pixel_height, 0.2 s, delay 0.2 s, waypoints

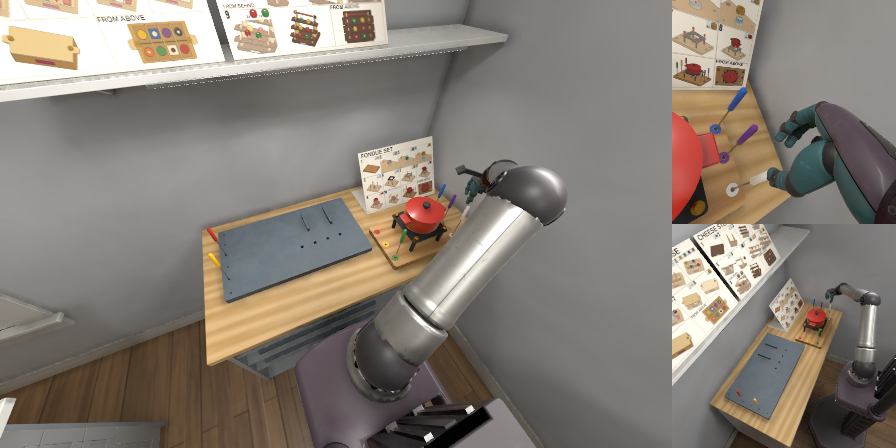R 516 588 650, 4 100 6, 40 -7 91, 34, tips 15 22 125, 24 71 125, 6 72 125, -10 40 66, -22 39 60. Base. Camera 832, 0 76 65, 100 0 0

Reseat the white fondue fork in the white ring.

R471202230499498501501t501500500i500500500m499500500r501499500l500500498 B500500500
